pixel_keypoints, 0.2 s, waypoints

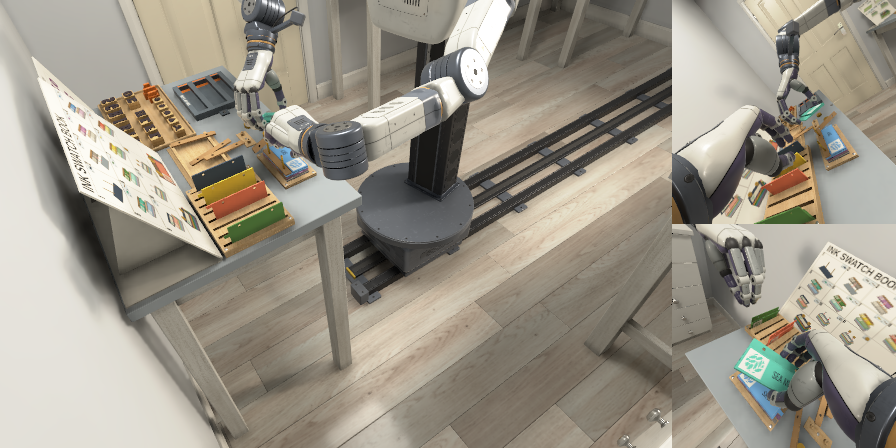R -138 -232 973, 30 78 54, -53 61 -59, 55, tips 15 11 124, 21 80 125, 4 80 125, -13 80 122, -28 77 109. L -86 -149 848, -28 28 92, 52 85 -10, 13, tips 15 -33 124, 24 -61 126, 7 -61 125, -10 -40 66, -21 -39 59. Base. Camera 1467, -6 -69 -72

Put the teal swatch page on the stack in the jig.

R421265496448336497428355514t500506500i500498500m500498500r500499500l500501500 L456338500449415481440395490t500500500i500500500m500499500r500500500l500500500
